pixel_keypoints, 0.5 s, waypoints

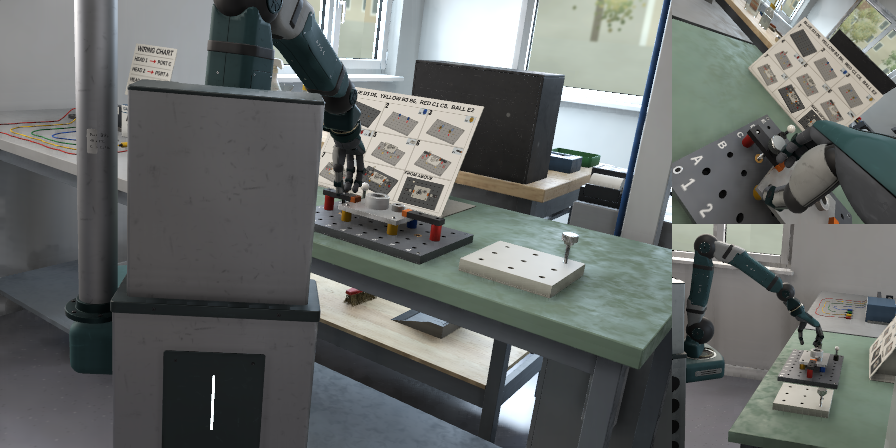R 20 -80 1475, -9 96 28, 45 -21 87, 38, tips 16 20 125, 21 71 125, 5 76 126. Base. Camera 1272, 9 -96 -28

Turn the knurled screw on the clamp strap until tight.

R499355497487441495499434500t500500500i500505500m499498500 B500500500
